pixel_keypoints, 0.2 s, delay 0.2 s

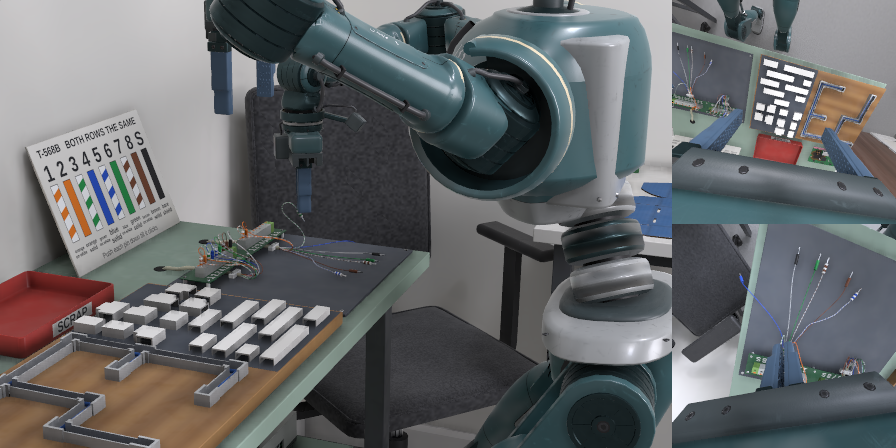R -51 -32 1784, 1 96 27, 15 26 -95, 4. L -110 -156 1353, 0 96 29, -35 27 -90, 110. Base. Camera 1376, 1 -96 -29

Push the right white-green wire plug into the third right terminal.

R463362505443467500446472503 L407157500 B500500500
